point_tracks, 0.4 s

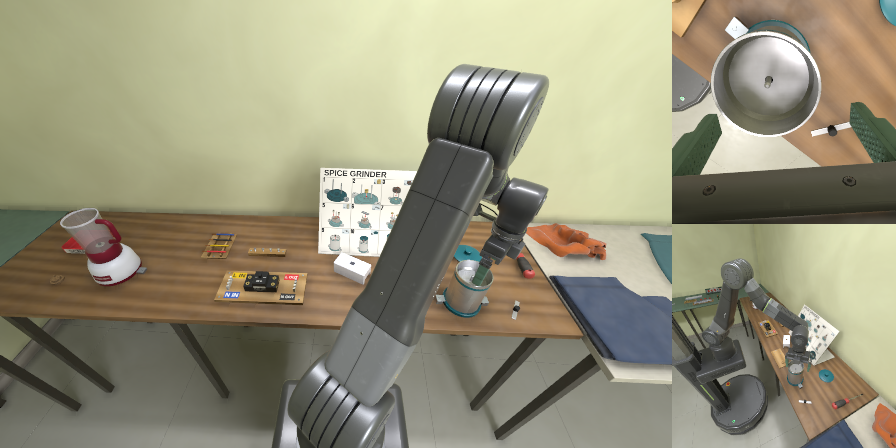R 404 117 754, 0 76 65, 71 -45 54, 110. Base. Camera 738, 0 -76 -64
0: (504.1, 233.9, 0.677)
1: (475.8, 280.8, 0.720)
2: (496.5, 254.5, 0.789)
base: (0.000, 0.000, 0.000)

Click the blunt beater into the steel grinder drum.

0: (535.9, 247.2, 0.685)
1: (512.2, 287.2, 0.741)
2: (518.6, 270.8, 0.784)
